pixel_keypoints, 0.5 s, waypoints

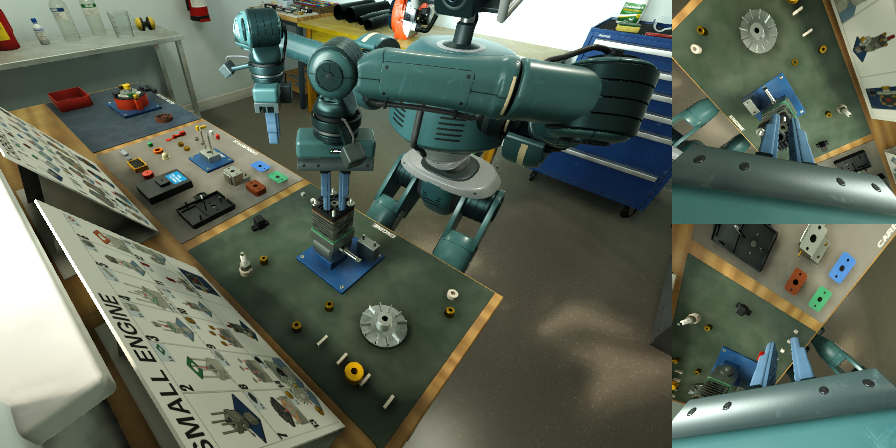R -137 -200 733, -2 75 67, -2 -67 75, 20. L -2 -38 545, -2 75 66, -100 0 -3, 14. Base. Camera 528, 2 -75 -67

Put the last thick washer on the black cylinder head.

R432283500 L499373509489471508506471508
